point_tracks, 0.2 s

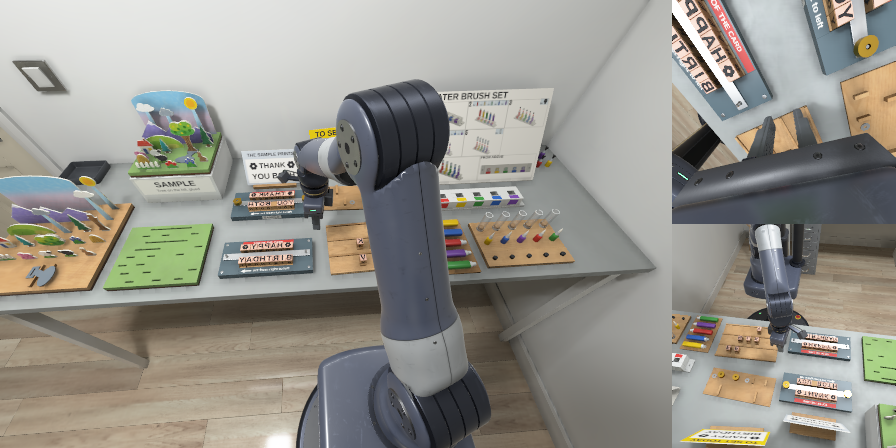R -53 -10 778, -1 63 78, 6 -78 63, 29. Base. Camera 685, 0 -62 -78
0: (314.0, 188.9, 0.684)
1: (315.4, 226.2, 0.763)
2: (317.1, 213.0, 0.793)
base: (0.000, 0.000, 0.000)

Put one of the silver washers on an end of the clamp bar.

0: (327.5, 178.0, 0.712)
1: (327.0, 214.9, 0.791)
2: (329.4, 202.6, 0.821)
